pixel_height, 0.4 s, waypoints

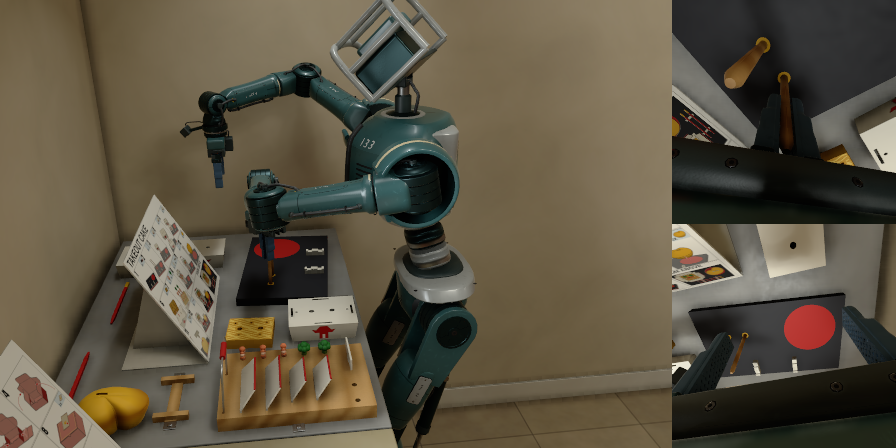R -341 562 1721, 0 100 0, -13 0 99, 110. L -197 726 1545, 2 100 1, 72 0 -70, 9. Base. Camera 836, -1 38 92, 100 2 0

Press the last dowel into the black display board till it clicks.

R211178269500510503460 L267252114499500501521 B500500500
